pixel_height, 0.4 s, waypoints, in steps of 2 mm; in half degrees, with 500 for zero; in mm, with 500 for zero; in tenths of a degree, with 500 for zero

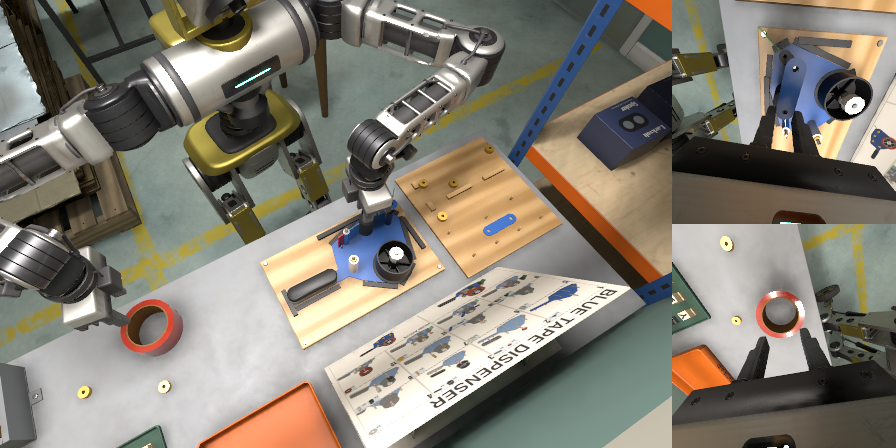R -393 655 187, 0 100 0, -36 0 93, 44. L 35 701 391, -2 100 0, 33 0 -94, 23. Base. Camera 1659, -3 89 46, 100 3 0

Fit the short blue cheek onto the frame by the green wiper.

R118305502500500500500 L364211477500499500494 B500500500
